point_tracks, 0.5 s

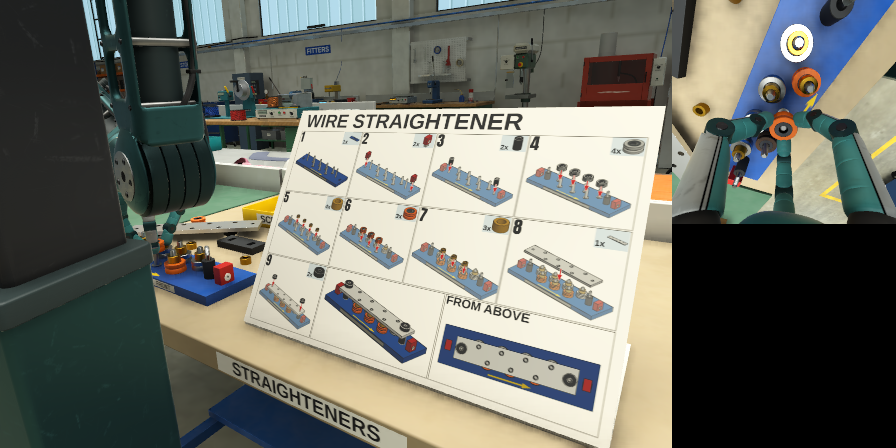R -309 29 782, 4 96 28, -61 25 -75, 27, tips 0 -22 152, 18 11 152, -19 11 153. Base. Camera 295, -5 -96 -28
0: (140.8, 170.0, 0.749)
1: (164.5, 236.6, 0.800)
2: (139.1, 244.3, 0.765)
3: (0.000, -0.022, 0.152)
4: (0.018, 0.011, 0.152)
5: (-0.019, 0.011, 0.153)
base: (0.000, 0.000, 0.000)

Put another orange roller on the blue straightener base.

0: (143.3, 184.8, 0.756)
1: (162.8, 251.2, 0.802)
2: (145.6, 256.8, 0.777)
3: (0.000, -0.008, 0.145)
4: (0.000, -0.001, 0.142)
5: (0.000, 0.000, 0.142)
